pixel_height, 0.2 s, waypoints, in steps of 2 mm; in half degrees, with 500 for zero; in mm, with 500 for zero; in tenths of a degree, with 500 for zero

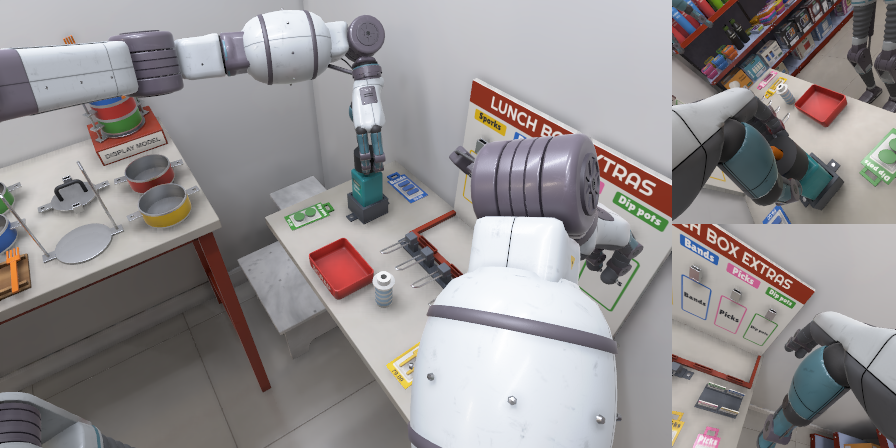R 247 476 357, 0 100 0, 92 0 38, 119, tips 21 -14 152, 30 130 154, 6 130 155. L 24 623 858, 0 100 0, -15 0 99, 62, tips 21 -17 153, 30 -99 155, 5 -99 154. Base. Camera 1576, -5 70 71, 100 7 0

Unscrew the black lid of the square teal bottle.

R556282550t500500500 L365155476500498500491t500495500i499505500m500505500 B500500500
